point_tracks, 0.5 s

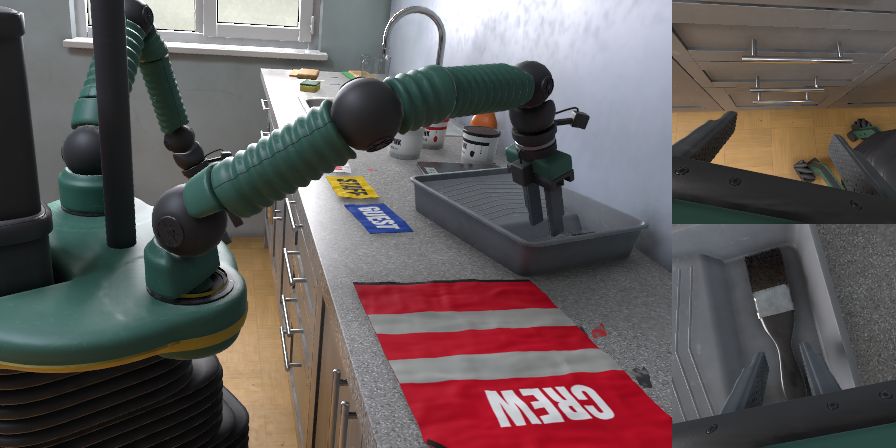R 370 -3 1113, 27 82 51, 43 37 -82, 40. L -265 16 1604, 44 85 29, -10 37 -92, 110. Base. Camera 752, 7 -92 -38
0: (537.4, 162.3, 1.052)
1: (533.3, 215.2, 1.137)
2: (557.1, 227.6, 1.088)
10: (207.3, 188.4, 1.569)
11: (224.2, 239.4, 1.544)
12: (236.9, 220.0, 1.664)
base: (0.000, 0.000, 0.000)

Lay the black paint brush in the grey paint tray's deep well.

0: (537.4, 103.3, 1.010)
1: (533.1, 162.9, 1.096)
2: (557.9, 173.3, 1.047)
10: (207.3, 188.4, 1.569)
11: (224.1, 239.4, 1.544)
12: (236.8, 220.0, 1.664)
